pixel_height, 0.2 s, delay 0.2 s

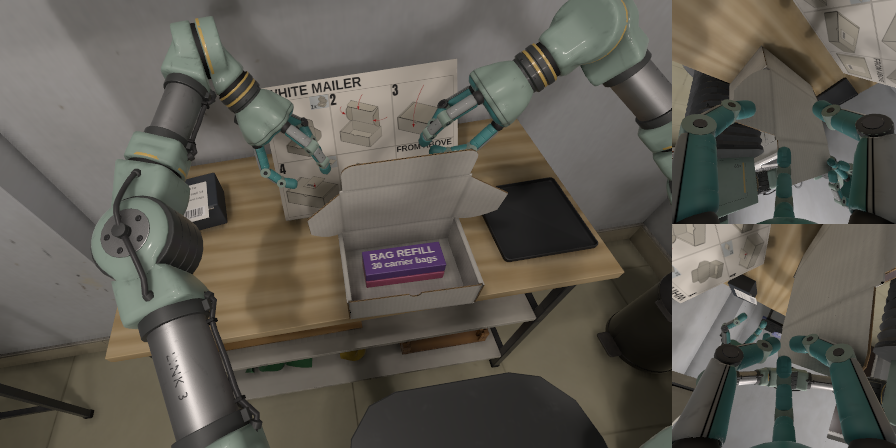R 118 397 448, -78 62 -10, 11 -2 -99, 15, tips 0 -13 146, 14 8 146, -15 9 146. L -84 448 461, 53 83 -15, 19 5 98, 70, tips 0 43 146, 37 -22 147, -37 -21 147. Base. Camera 695, -7 80 59, 100 8 0

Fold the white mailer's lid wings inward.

R428141295500500500487t500508500i494497500m506497500 L309165246500500500501t500500500i500500500m500500500 B500500500
